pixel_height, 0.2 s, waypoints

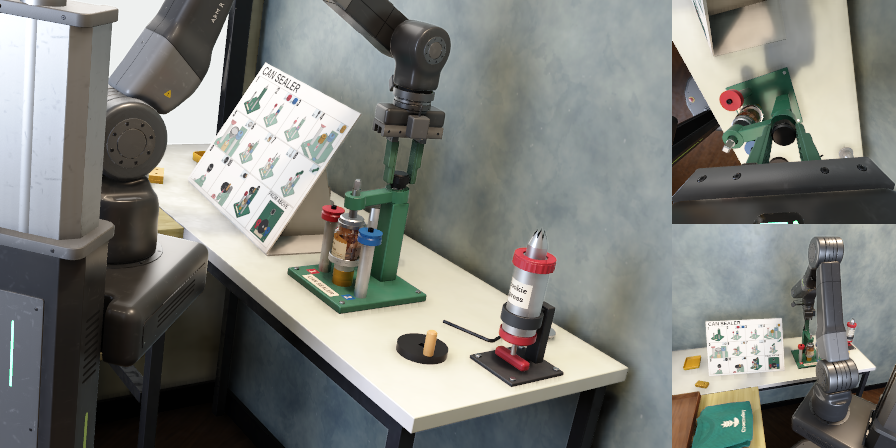R 174 437 1562, 0 100 -1, 93 0 36, 32. Base. Camera 642, 5 33 94, 99 -14 0

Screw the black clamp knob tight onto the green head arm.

R398175205501555499468 B500500500
